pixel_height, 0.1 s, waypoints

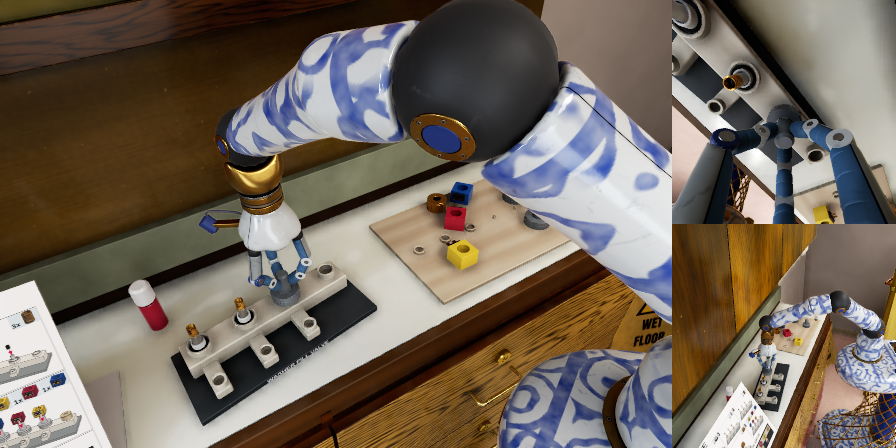R -133 474 472, 0 100 0, 55 0 84, 16, tips 0 -16 145, 14 8 146, -13 8 146. Base. Camera 562, -6 62 78, 100 9 0

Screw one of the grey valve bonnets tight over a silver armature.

R281277088500529500485t500511495i485492492m515490491 B500500500
